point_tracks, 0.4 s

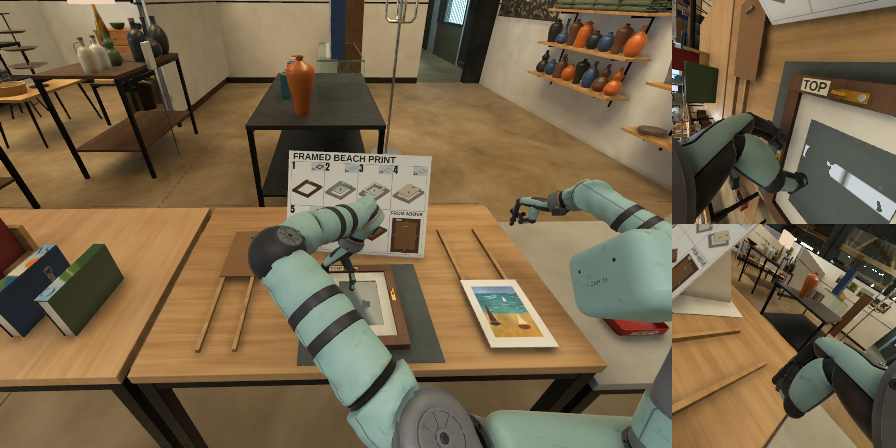R 528 -3 922, -29 75 60, -37 -67 65, 0, tips 18 37 68, 15 40 105, 5 37 62. L 11 160 778, 19 97 15, 94 -13 -31, 47, tips 13 -11 104, 16 -72 105, 3 -68 105. Base. Camera 632, 1 -81 -59
0: (539.8, 189.2, 0.850)
1: (514.7, 224.1, 0.915)
2: (509.7, 219.7, 0.928)
3: (0.018, 0.037, 0.068)
4: (0.015, 0.040, 0.105)
5: (0.005, 0.037, 0.062)
10: (330.1, 240.7, 0.759)
11: (352.0, 285.5, 0.767)
12: (326.8, 287.4, 0.788)
13: (0.013, -0.011, 0.104)
14: (0.016, -0.072, 0.105)
15: (0.003, -0.068, 0.105)
base: (0.000, 0.000, 0.000)

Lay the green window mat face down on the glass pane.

0: (539.2, 189.3, 0.852)
1: (514.2, 224.1, 0.917)
2: (509.2, 219.7, 0.930)
4: (0.015, 0.041, 0.105)
10: (330.3, 231.3, 0.743)
11: (352.8, 277.2, 0.751)
12: (327.7, 279.5, 0.771)
13: (0.013, -0.010, 0.104)
14: (0.018, -0.069, 0.106)
15: (0.004, -0.069, 0.105)
